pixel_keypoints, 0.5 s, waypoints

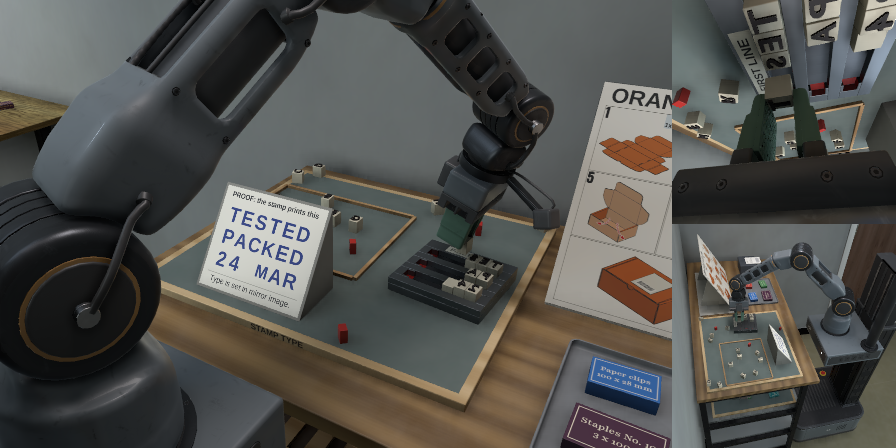R 165 9 808, -23 77 59, -59 37 -71, 19. Base. Camera 469, 0 -88 -47

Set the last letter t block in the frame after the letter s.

R650411507622512504611526509 B500500500
